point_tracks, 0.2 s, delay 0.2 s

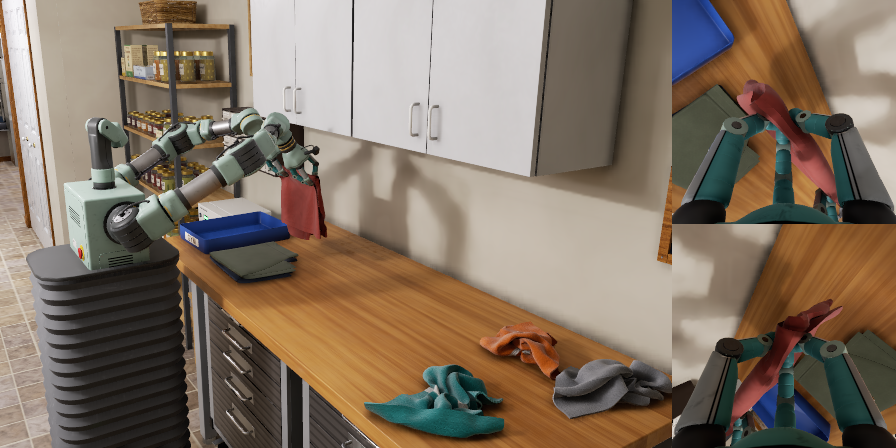R -83 -146 2163, 47 71 52, -69 67 -28, 3, tips 0 -13 145, 6 6 142, -5 6 142. L -181 -186 2308, 48 70 53, 68 -68 27, 3, tips 0 13 144, 3 -6 141, -7 -5 142. Base. Camera 765, 1 -96 -28
0: (292.8, 153.6, 2.100)
1: (313.1, 178.3, 2.166)
2: (308.3, 182.7, 2.160)
3: (0.000, -0.013, 0.145)
4: (0.006, 0.006, 0.142)
5: (-0.005, 0.006, 0.142)
10: (267.7, 146.9, 2.244)
11: (287.6, 170.0, 2.311)
12: (283.2, 174.0, 2.304)
13: (0.000, 0.013, 0.144)
14: (0.003, -0.006, 0.141)
15: (-0.007, -0.005, 0.142)
base: (0.000, 0.000, 0.000)

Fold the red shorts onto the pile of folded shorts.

0: (293.5, 153.8, 2.098)
1: (314.1, 178.1, 2.165)
2: (308.4, 183.3, 2.157)
3: (0.000, 0.008, 0.133)
4: (-0.012, -0.007, 0.128)
5: (0.012, -0.007, 0.128)
10: (268.1, 146.9, 2.242)
11: (288.3, 169.7, 2.309)
12: (283.3, 174.3, 2.302)
13: (0.000, -0.006, 0.133)
14: (-0.011, 0.006, 0.129)
15: (0.011, 0.007, 0.128)
base: (-0.005, 0.033, 0.000)
